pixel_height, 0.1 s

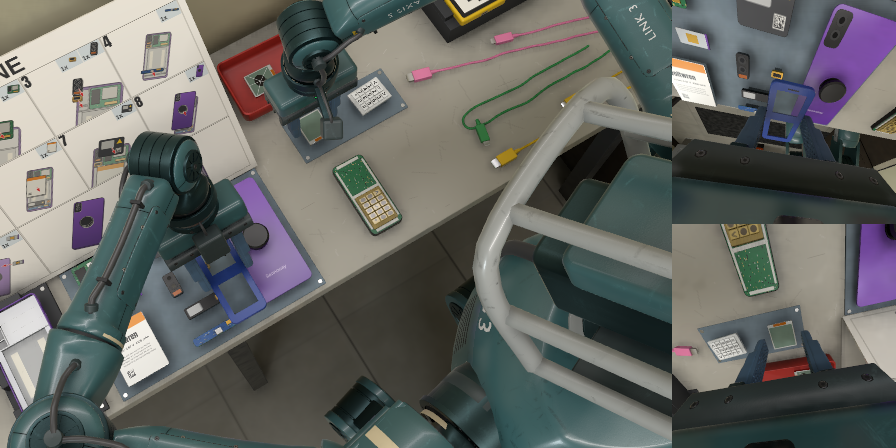R -31 1009 502, 0 100 0, -85 0 -52, 47. L -139 990 284, 19 94 -29, 85 -1 53, 49. Base. Camera 1059, 0 94 33, 100 0 0

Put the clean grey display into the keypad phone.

R313121033500500500500 L223267069500500500491 B500500500
